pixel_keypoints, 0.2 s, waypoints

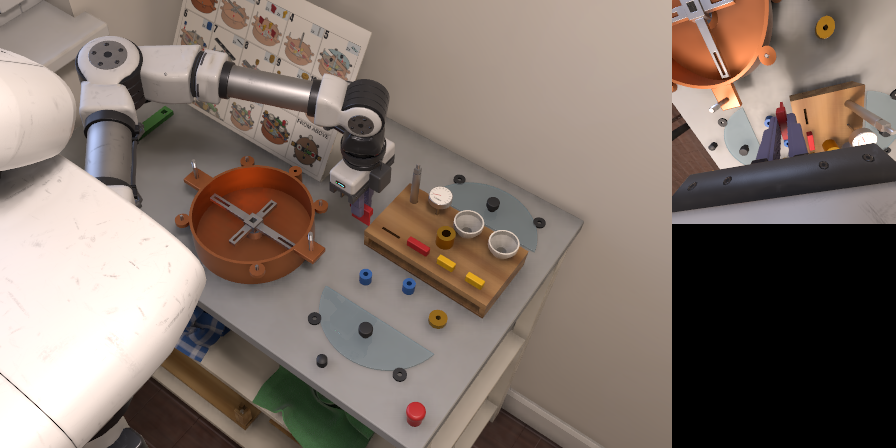R 42 -31 1287, 0 60 80, 62 -63 47, 11. Base. Camera 1949, 1 -61 -80

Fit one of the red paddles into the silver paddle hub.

R463404495461483497469472493 B500500500
